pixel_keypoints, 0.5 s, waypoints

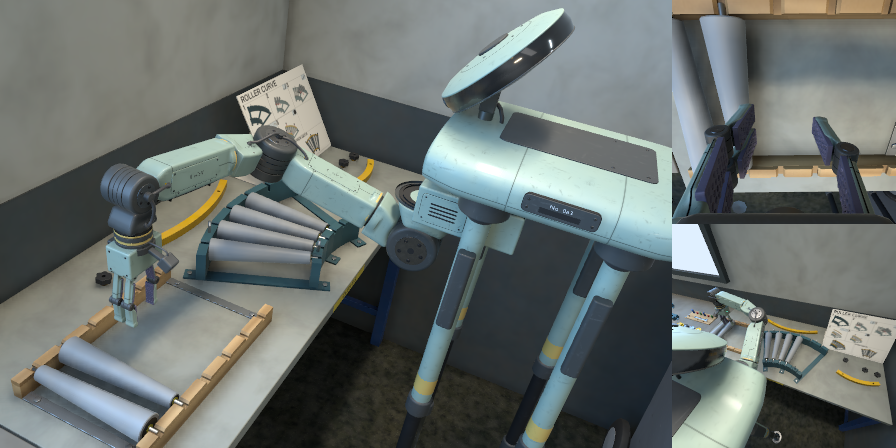R -364 150 1088, -12 84 53, 41 -44 80, 56. Base. Camera 1668, 14 -84 -53

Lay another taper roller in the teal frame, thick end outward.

R271598459258697458291657465
